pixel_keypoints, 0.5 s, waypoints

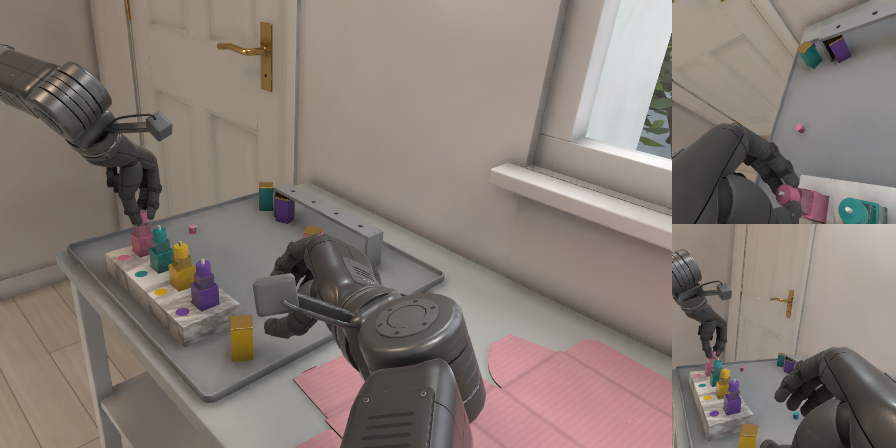R -55 75 551, -58 40 71, 13 -82 56, 36, tips 15 21 124, 21 72 125, 4 72 125, -12 73 122, -28 75 109. L -294 -15 838, -5 89 44, -16 43 -89, 10, tips 15 -35 123, 23 -59 125, 5 -61 124, -10 -40 60, -21 -40 55. Base. Camera 472, 5 -90 -44

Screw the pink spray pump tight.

R515548500437654497448572502t500500500i500500500m500500500r500500500l500500500 L296370501299487508311482492t503482494i498510497m500509496r500499496l500499496 B500500500
